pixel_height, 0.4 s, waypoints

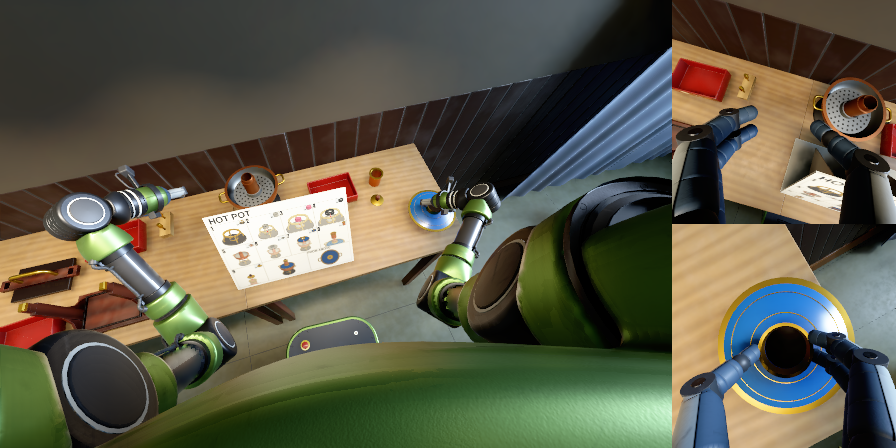R 377 848 496, 6 92 39, 99 -1 -15, 50, tips 0 -33 145, 12 34 146, -12 35 146. L -454 585 358, -27 82 51, 88 0 47, 58, tips 0 38 146, 12 -37 147, -12 -37 147. Base. Camera 907, 0 90 44, 100 0 0

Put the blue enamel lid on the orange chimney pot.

R405185138500485501485t500526492i500477494m500477494 L165200322500500500499t500500500m500500500 B500500500
